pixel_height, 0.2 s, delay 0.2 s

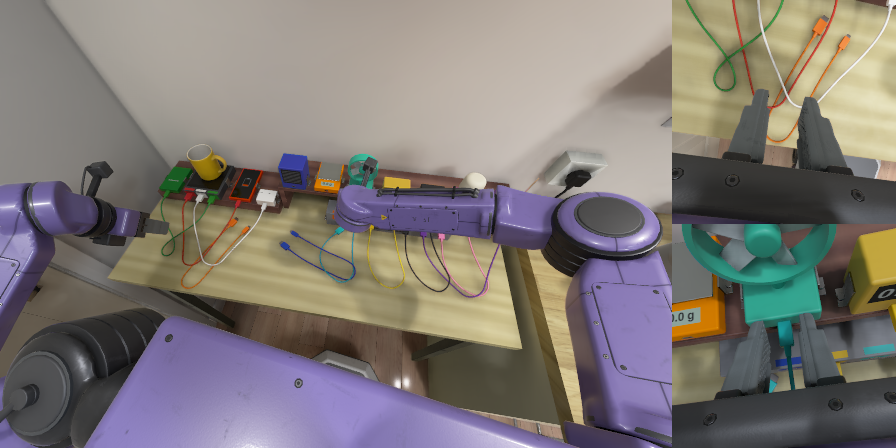R 63 544 439, 11 70 71, 99 0 -15, 28. L -408 483 304, 7 90 43, 99 0 -17, 28. Base. Head 16 57. Camera 680, 0 84 54, 100 0 0

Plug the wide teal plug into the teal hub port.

R358195143500500500500 L154226197 B500500500
